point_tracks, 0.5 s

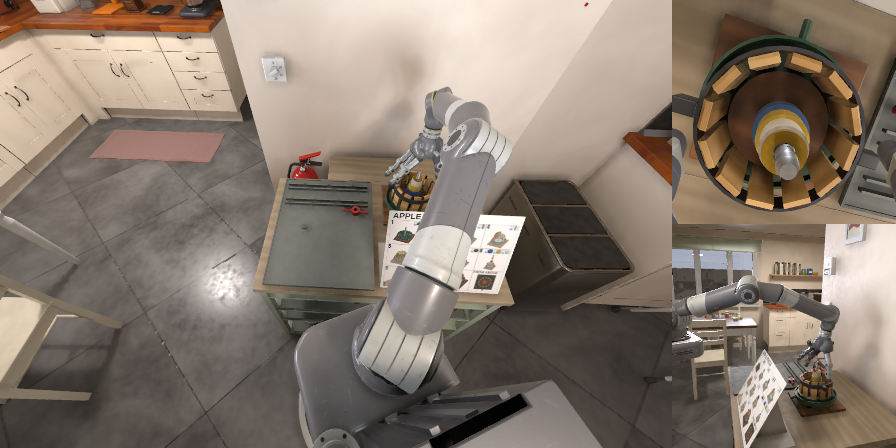R 324 -185 1022, -3 71 70, -98 12 -16, 152, tips 0 -90 176, 30 124 157, 0 87 179, -30 122 160. Base. Camera 908, 0 -58 -81
0: (425.6, 148.3, 0.937)
1: (437.3, 174.1, 1.036)
2: (396.7, 178.2, 1.008)
3: (0.000, -0.090, 0.176)
4: (0.030, 0.124, 0.157)
5: (0.000, 0.087, 0.179)
6: (-0.030, 0.122, 0.160)
base: (0.000, 0.000, 0.000)

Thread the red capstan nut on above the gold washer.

0: (427.9, 137.8, 0.898)
1: (439.6, 165.4, 0.997)
2: (397.9, 169.5, 0.969)
3: (0.000, -0.088, 0.178)
4: (0.030, 0.120, 0.161)
5: (0.000, 0.082, 0.181)
6: (-0.030, 0.122, 0.159)
